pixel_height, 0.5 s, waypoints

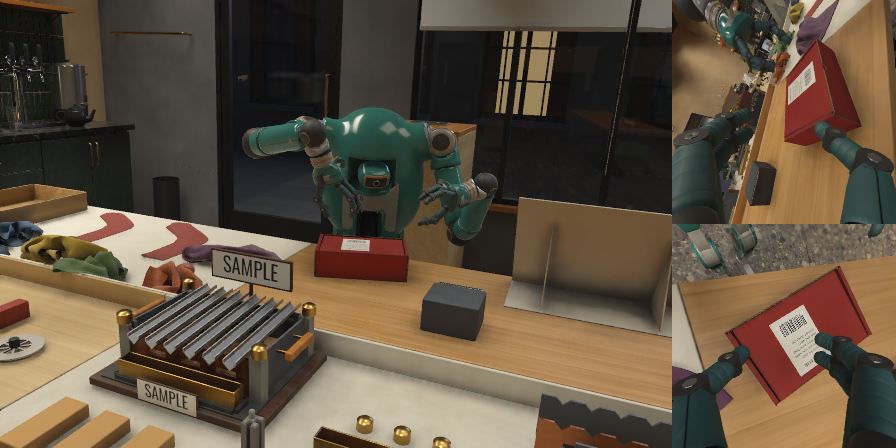R 27 369 1478, 35 93 14, 82 -22 -53, 71, tips 0 -47 145, 12 42 147, -12 42 147. L 267 367 1518, -85 27 -46, 3 89 46, 68, tips 0 43 146, 12 -42 147, -12 -43 147. Base. Camera 530, 1 26 96, 100 -4 0

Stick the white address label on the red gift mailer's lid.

R310194203512531523498t500503500i500501500m500501500 L425208169500500500501t500501500i500499500m500499500 B500500500
